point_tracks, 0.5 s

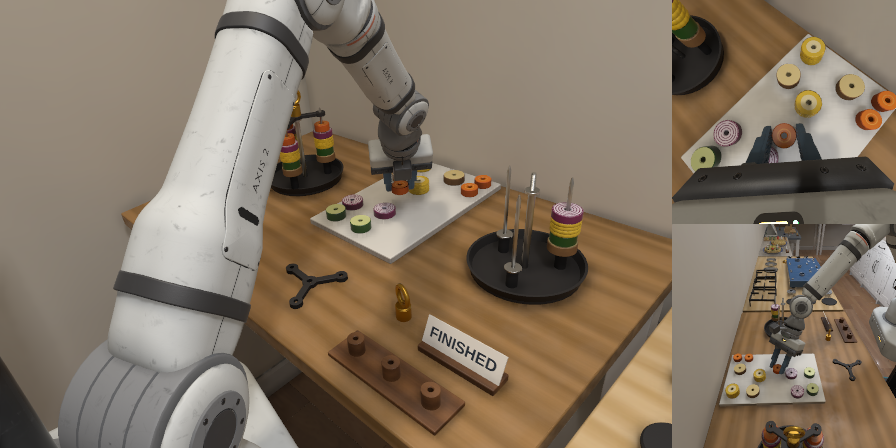R 126 -81 1011, 10 47 88, 99 -10 -6, 33. Base. Camera 1393, -11 -85 -52
0: (399.2, 145.6, 0.906)
1: (385.3, 183.6, 1.013)
2: (412.3, 180.9, 1.009)
base: (0.000, 0.000, 0.000)

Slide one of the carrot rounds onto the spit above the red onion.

0: (459.5, 110.1, 0.801)
1: (427.6, 160.7, 0.898)
2: (452.3, 153.9, 0.910)
